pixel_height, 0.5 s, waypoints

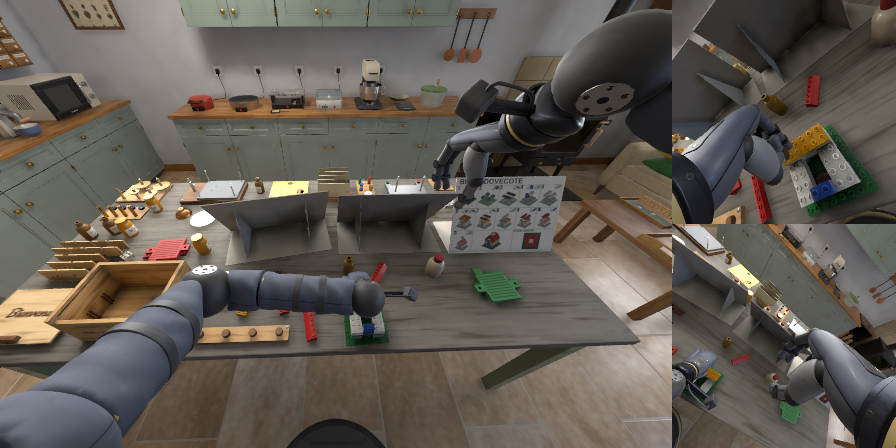R 203 228 328, 0 100 0, -14 0 99, 43, tips 15 18 124, 24 76 125, 6 75 125, -10 41 66, -21 39 59. L 73 613 335, 0 100 0, 5 0 -100, 0, tips 21 -44 80, 18 -48 125, 6 -43 74, -10 -40 66, -22 -39 60. Base. Head 0 43. Camera 710, 0 68 73, 100 0 0

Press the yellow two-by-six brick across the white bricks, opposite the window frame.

R450191481500500500501t500500500i500500500r500500500l501500500 L359299078499499501500t501500500i499499501m500500500r500500500l500500500 B500500500 E501500
